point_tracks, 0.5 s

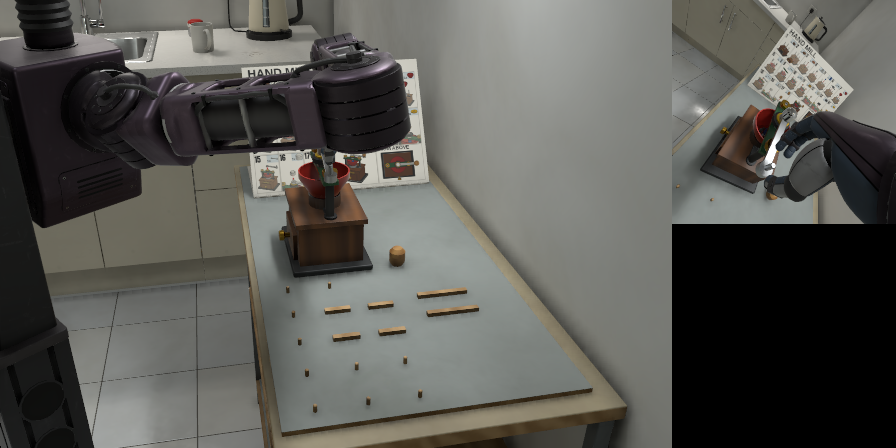R -12 -117 1081, 0 89 46, -2 -46 89, 30, tips 13 18 104, 20 61 105, 5 61 105, -8 34 56, -18 33 50. Base. Camera 656, 0 -89 -46
0: (326.9, 79.7, 1.025)
1: (327.8, 157.5, 1.058)
2: (327.5, 146.4, 1.103)
3: (0.013, 0.018, 0.104)
4: (0.020, 0.061, 0.105)
5: (0.005, 0.061, 0.105)
6: (-0.008, 0.034, 0.056)
7: (-0.018, 0.033, 0.050)
base: (0.000, 0.000, 0.000)

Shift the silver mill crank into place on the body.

0: (327.7, 92.5, 1.038)
1: (328.6, 168.2, 1.074)
2: (328.4, 158.4, 1.112)
3: (0.013, 0.021, 0.104)
4: (0.020, 0.058, 0.105)
5: (0.005, 0.057, 0.105)
6: (-0.008, 0.034, 0.055)
7: (-0.017, 0.033, 0.050)
